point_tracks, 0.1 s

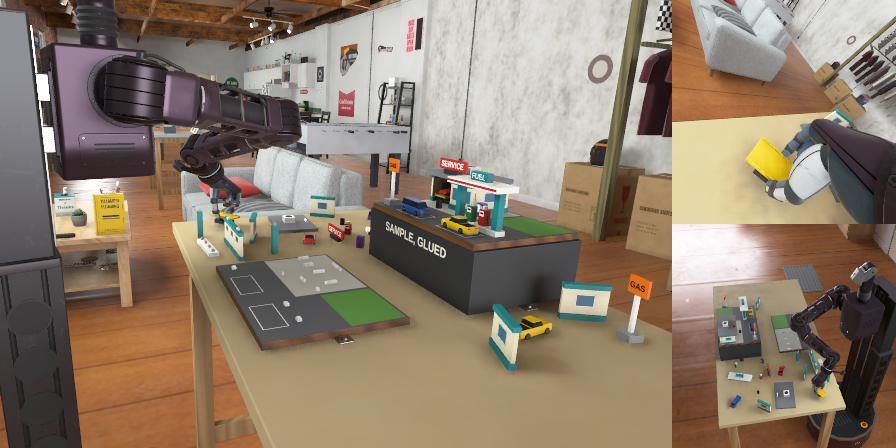R -298 -26 1282, -4 97 25, 53 -19 82, 19, tips 12 17 104, 12 60 105, 5 37 58, -8 34 52, -17 33 47. Base. Camera 1187, 3 -97 -25
0: (222.2, 168.4, 1.253)
1: (217.9, 214.6, 1.266)
2: (228.4, 212.0, 1.298)
3: (0.012, 0.017, 0.104)
4: (0.012, 0.060, 0.105)
5: (0.005, 0.037, 0.058)
6: (-0.008, 0.034, 0.052)
7: (-0.017, 0.033, 0.047)
base: (0.000, 0.000, 0.000)

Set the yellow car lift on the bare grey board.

0: (223.6, 153.9, 1.234)
1: (221.5, 200.5, 1.254)
2: (227.8, 199.1, 1.274)
3: (0.014, 0.035, 0.100)
4: (0.015, 0.043, 0.100)
5: (0.005, 0.037, 0.057)
6: (-0.008, 0.034, 0.051)
7: (-0.018, 0.033, 0.045)
